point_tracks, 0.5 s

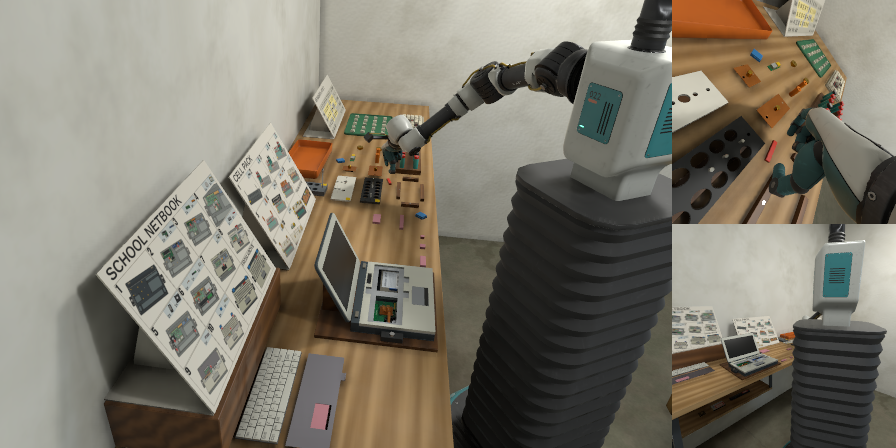R 192 -195 1865, 6 86 51, -13 -50 86, 30, tips 16 16 107, 16 78 108, 6 44 74, -10 40 66, -22 39 60. Base. Camera 810, 3 -87 -50
0: (387.6, 138.3, 1.804)
1: (389.5, 172.3, 1.843)
2: (386.5, 166.6, 1.886)
3: (0.016, 0.016, 0.107)
4: (0.016, 0.078, 0.108)
5: (0.006, 0.044, 0.074)
6: (-0.010, 0.040, 0.066)
7: (-0.022, 0.039, 0.060)
base: (0.000, 0.000, 0.000)

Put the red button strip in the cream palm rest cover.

0: (388.1, 141.7, 1.822)
1: (390.1, 175.3, 1.861)
2: (387.2, 169.5, 1.905)
3: (0.016, 0.015, 0.107)
4: (0.015, 0.078, 0.108)
7: (-0.021, 0.039, 0.060)
